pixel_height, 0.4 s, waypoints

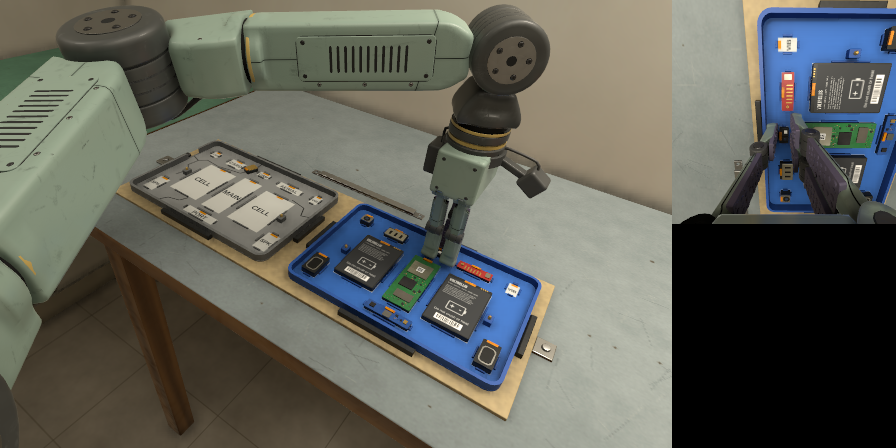R 167 358 422, 0 100 0, -56 0 -83, 16. Camera 381, 4 62 78, 100 -7 0

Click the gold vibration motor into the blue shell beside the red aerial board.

R440226047500496500500
